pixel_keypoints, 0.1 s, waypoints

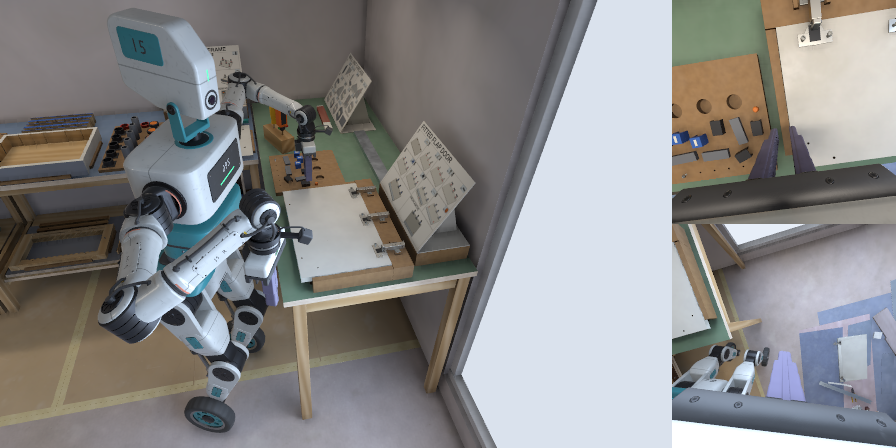R -145 170 963, -1 77 64, -19 63 -76, 0. L -110 -192 1694, 0 77 64, 21 62 -75, 21. Base. Camera 1028, 1 -77 -64

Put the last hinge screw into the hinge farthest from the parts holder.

R430555499437605499434616499 L463380521465423521464415520 B500500500
